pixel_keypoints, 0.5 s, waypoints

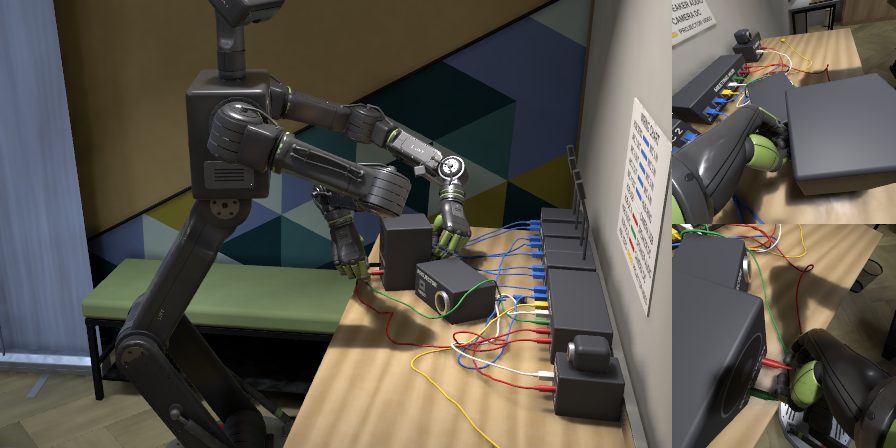R 77 121 1860, 38 73 58, 4 61 -79, 7, tips 17 31 107, 18 63 108, 6 43 74, -10 41 65, -22 40 59. L 238 77 1867, -39 90 18, -33 -32 89, 3, tips 15 -38 124, 24 -55 125, 7 -56 125, -10 -40 66, -22 -39 60. Base. Camera 794, 0 -94 -35

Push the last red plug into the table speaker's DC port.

R510518499t500499500i500500500m500500500r500499500l501499501 L619478500595542502601549499t500500500i500499500m500500500r500500500l500500500 B500500500
